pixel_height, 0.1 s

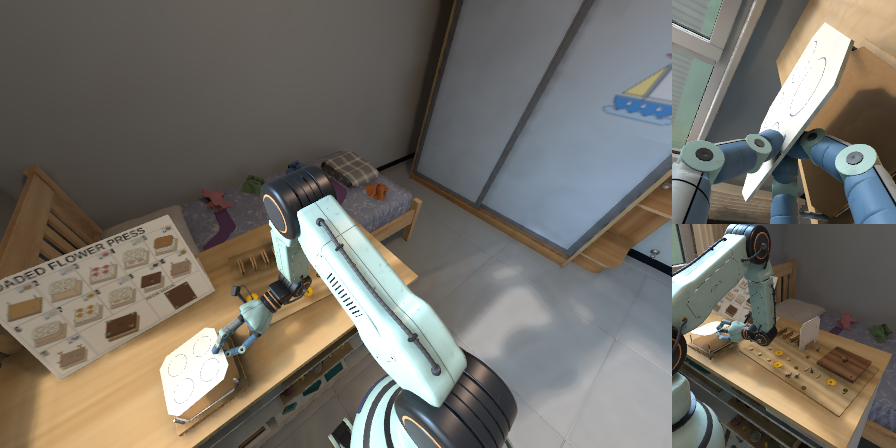R -296 641 201, -71 21 -68, 18 98 12, 0, tips 0 -9 146, 5 4 146, -5 4 146. Base. Camera 751, 0 70 72, 100 0 0

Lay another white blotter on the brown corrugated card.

R220351097500504500528t500523484i471482474m527483475 B500500500
